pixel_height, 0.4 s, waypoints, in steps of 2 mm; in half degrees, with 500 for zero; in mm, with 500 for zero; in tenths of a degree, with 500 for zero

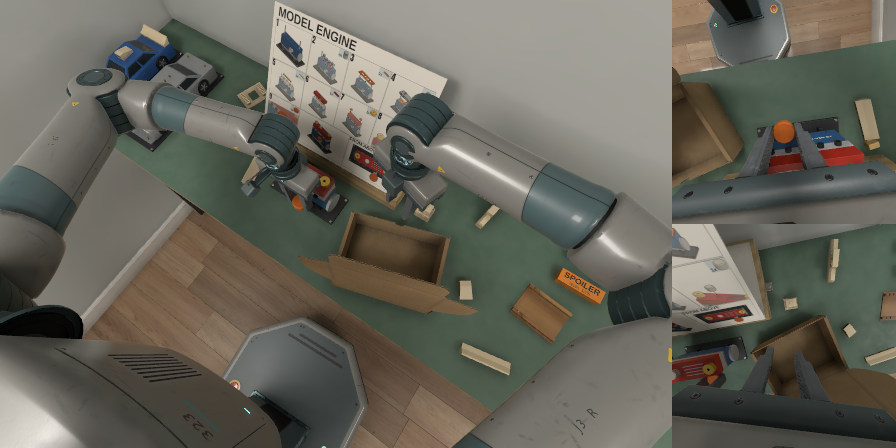R 86 657 283, 0 100 1, 59 0 -80, 38. L -139 762 344, 0 100 0, -82 0 57, 39. Base. Camera 1698, -6 94 35, 100 7 0

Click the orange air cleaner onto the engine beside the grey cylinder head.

R399204521 L300202461500500500490 B500500500
